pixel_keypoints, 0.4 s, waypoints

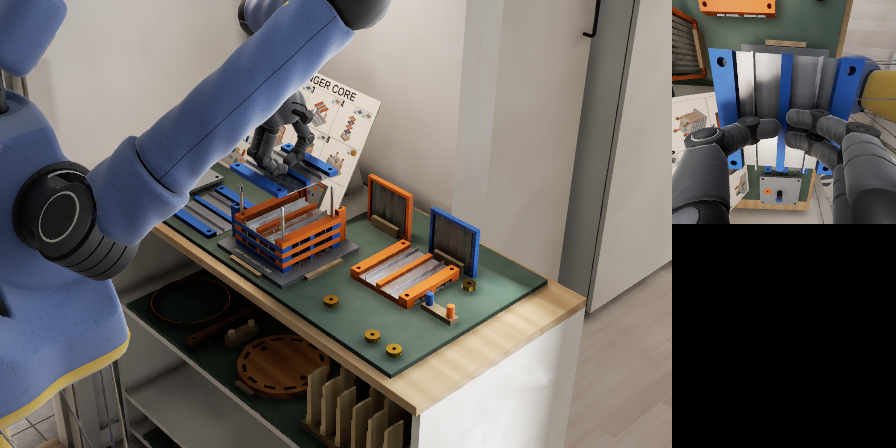R -110 -117 2178, -1 85 53, -75 34 -57, 4, tips 0 -15 159, 15 12 160, -15 12 161. Camera 1247, 0 -85 -52

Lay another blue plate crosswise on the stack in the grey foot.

R448346502453422501446427502t500506496i500496498m500495497
